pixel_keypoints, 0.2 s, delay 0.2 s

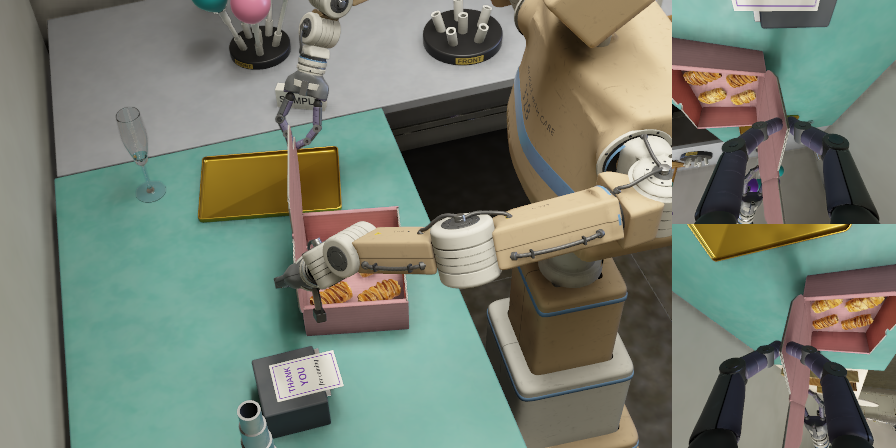R -86 -173 2039, -23 94 24, 96 25 -8, 0, tips 0 -7 146, 0 9 146. L -72 105 1784, -26 18 95, -94 17 -29, 0, tips 0 8 146, 0 -8 146. Base. Camera 1628, -7 -67 -73

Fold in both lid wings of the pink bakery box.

R471293500t500509496i500486494 L475571499455585499465582499t500492496i500514494 B500500500
